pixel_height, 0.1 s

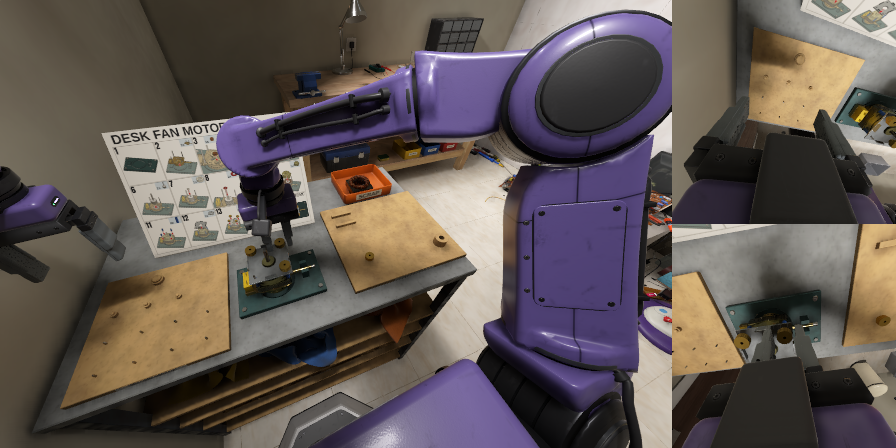R -121 365 305, 0 100 0, 93 0 36, 30. L -415 299 209, 0 100 0, 92 0 39, 94. Base. Head -23 46. Camera 477, 0 72 70, 100 0 0

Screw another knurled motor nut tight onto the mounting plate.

R278239112500423500500 L077259178 B500500500
